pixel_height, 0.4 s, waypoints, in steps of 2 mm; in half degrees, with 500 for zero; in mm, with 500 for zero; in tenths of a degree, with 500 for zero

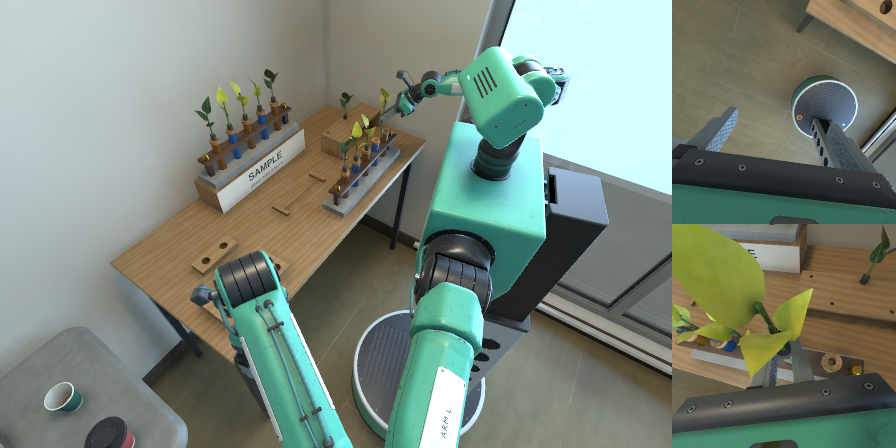R 189 736 1211, -69 70 16, 23 0 97, 17. L -123 629 266, 0 100 0, 35 0 94, 110. Base. Camera 1852, 0 75 66, 100 0 0

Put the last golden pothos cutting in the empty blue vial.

R378116555500500500483 L268341611500500500500 B500500500
